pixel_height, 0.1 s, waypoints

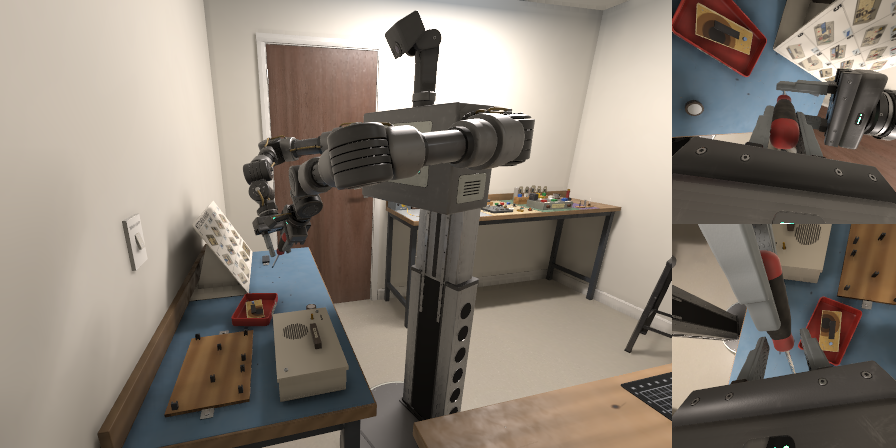R -181 342 907, 33 83 -45, -80 0 -60, 44. L -159 302 878, -39 75 53, -28 -65 71, 29. Base. Camera 518, 0 27 96, 100 0 0

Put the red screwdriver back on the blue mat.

R279250177499500499458 L284241216500501500472 B500500500
